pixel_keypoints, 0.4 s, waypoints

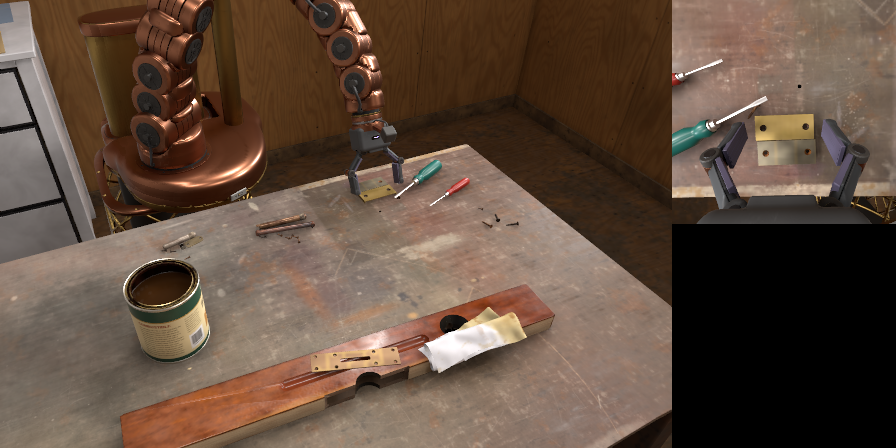R 89 -77 1175, 17 95 27, -90 26 -34, 91. Camera 697, 1 -78 -63

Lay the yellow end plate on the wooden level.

R532366502563439501517459502
